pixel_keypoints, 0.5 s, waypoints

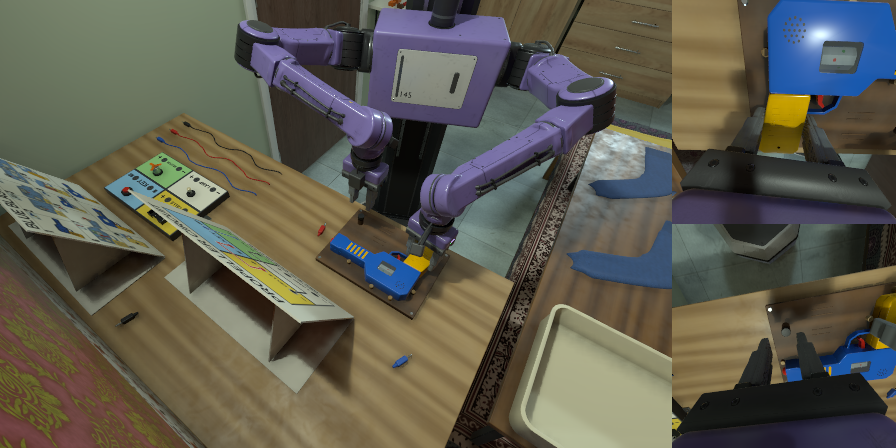R 65 -59 835, -1 63 77, 82 44 -36, 36. L 205 77 794, 0 63 78, -71 -54 44, 53. Base. Camera 707, 1 -63 -78

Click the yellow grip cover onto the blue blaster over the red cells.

R529408500 L595503511573539507595562514 B500500500
